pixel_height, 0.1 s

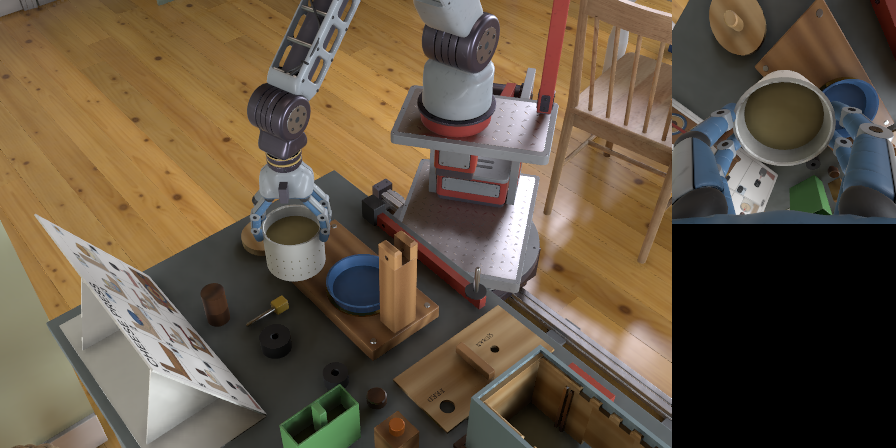R -130 928 991, -1 100 0, 100 1 -5, 97, tips 19 -56 147, 18 57 147, -18 56 148, -18 -56 147. Base. Camera 1087, -4 68 73, 100 5 0

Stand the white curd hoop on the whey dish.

R319226173500500499485t499531498i500452493m500452493r500548493 B500500500
